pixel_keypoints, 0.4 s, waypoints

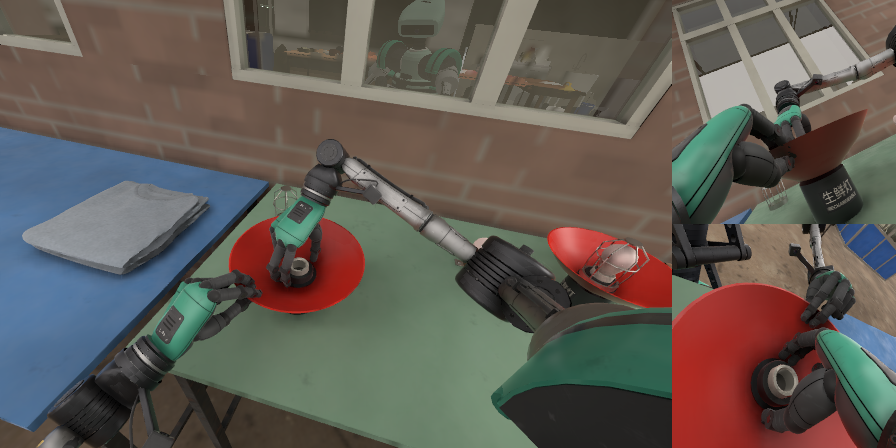R -72 85 536, -8 80 59, -63 42 -65, 67, tips 15 6 124, 24 87 125, 6 88 126, -10 41 66, -22 39 60. L -141 117 449, 57 -7 82, -26 93 26, 0, tips 15 -42 123, 24 -51 125, 6 -54 124, -10 -43 56, -22 -42 51. Base. Head -32 28. Camera 489, 9 -80 -59

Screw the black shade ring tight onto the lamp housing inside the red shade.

R462489499474550486450576515t500514500i500487500m500487500r500500500l500500500 L339643499414611499416596499t509463478i492528483m498521486r500500500l500500500 B500500500 E500500
